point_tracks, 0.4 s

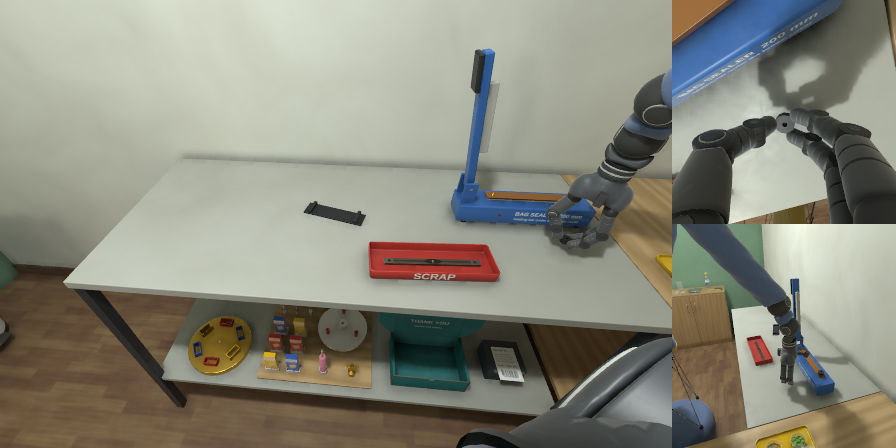R 583 30 790, -5 75 66, 82 41 -41, 14, tips 0 -21 176, 15 17 177, -15 14 178. Camera 591, -1 -76 -65
0: (595.6, 196.3, 0.711)
1: (559.9, 232.2, 0.797)
2: (574.8, 237.9, 0.783)
3: (0.000, -0.021, 0.176)
4: (0.015, 0.017, 0.177)
5: (-0.015, 0.014, 0.178)

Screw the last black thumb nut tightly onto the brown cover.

0: (600.7, 162.2, 0.674)
1: (565.7, 204.8, 0.757)
2: (575.1, 208.1, 0.748)
3: (0.000, -0.012, 0.173)
4: (0.015, 0.011, 0.175)
5: (-0.015, 0.007, 0.175)
